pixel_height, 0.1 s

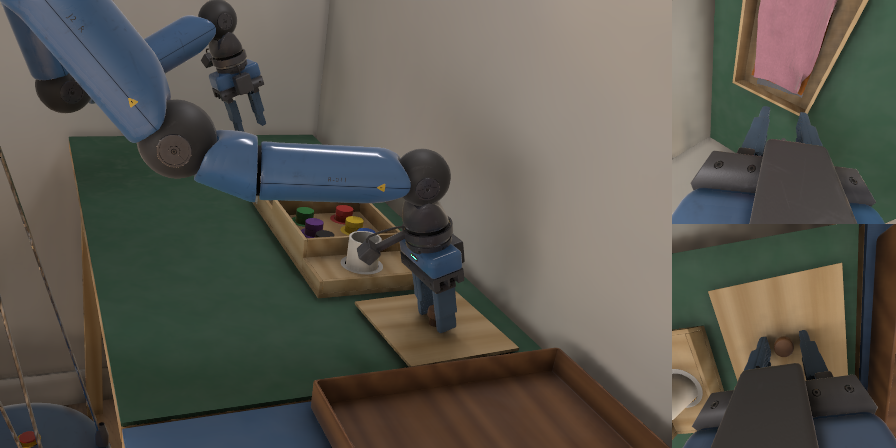R 205 540 965, 25 96 10, 40 -1 -92, 43. L -134 451 1539, 32 94 12, -81 34 -48, 40. Base. Camera 563, 4 39 92, 99 -11 0

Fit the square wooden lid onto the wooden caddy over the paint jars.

R436312022500500500493 L249122112 B500500500
